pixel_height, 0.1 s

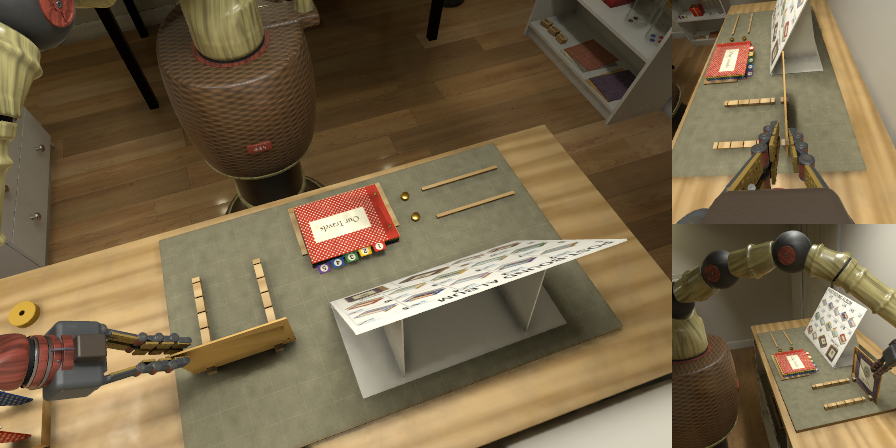R -286 681 175, 59 77 23, 32 4 -95, 14. Base. Camera 831, -3 85 52, 100 4 0

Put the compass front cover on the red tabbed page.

R181353141500500500500 B500500500
